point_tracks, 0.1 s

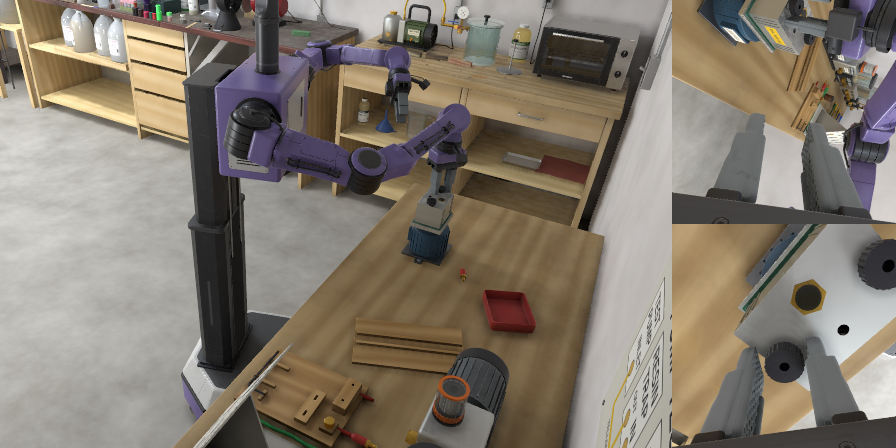R 303 -104 1598, -6 85 53, -91 17 -38, 34. L 202 -329 1683, 2 92 -39, 10 -39 -92, 30. Base. Camera 934, 6 -85 -53
0: (446.9, 148.9, 1.535)
1: (447.8, 185.7, 1.608)
2: (432.2, 188.5, 1.588)
10: (398.7, 82.1, 1.729)
11: (403.0, 109.9, 1.660)
12: (399.6, 119.3, 1.706)
base: (0.000, 0.000, 0.000)

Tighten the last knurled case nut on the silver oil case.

0: (447.4, 149.3, 1.533)
1: (443.6, 183.8, 1.617)
2: (436.8, 191.0, 1.577)
10: (398.8, 82.1, 1.729)
11: (403.1, 110.0, 1.660)
12: (399.6, 119.3, 1.706)
